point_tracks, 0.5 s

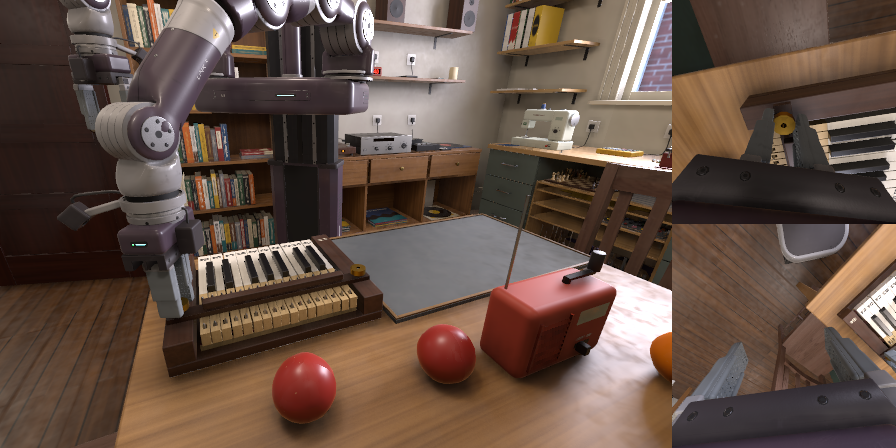R -449 -203 631, -1 93 37, 96 11 -25, 94. L -221 106 431, 0 93 36, -3 -36 93, 26. Base. Camera 341, 1 -93 -36
0: (97.4, 56.2, 0.587)
1: (91.9, 122.2, 0.646)
2: (136.0, 123.7, 0.617)
10: (157.6, 218.0, 0.388)
11: (182.7, 290.1, 0.453)
12: (167.7, 309.7, 0.410)
base: (0.000, 0.000, 0.000)

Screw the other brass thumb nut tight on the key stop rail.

0: (97.4, 56.2, 0.587)
1: (91.7, 122.2, 0.645)
2: (135.9, 123.8, 0.617)
10: (156.9, 219.2, 0.388)
11: (192.0, 296.3, 0.440)
12: (158.7, 304.8, 0.422)
